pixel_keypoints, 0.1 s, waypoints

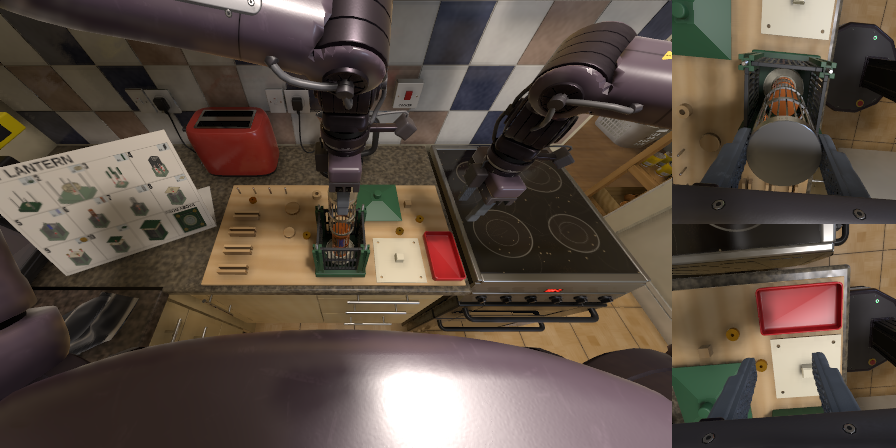R 300 -41 507, 0 54 84, 0 84 -54, 48. L 12 -56 438, 0 54 84, 0 84 -54, 57. Base. Head 0 57. Camera 629, 0 -54 -84

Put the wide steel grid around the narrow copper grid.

R663411498626454499636490499 L505400562505490555504449543 B500500500 E501500
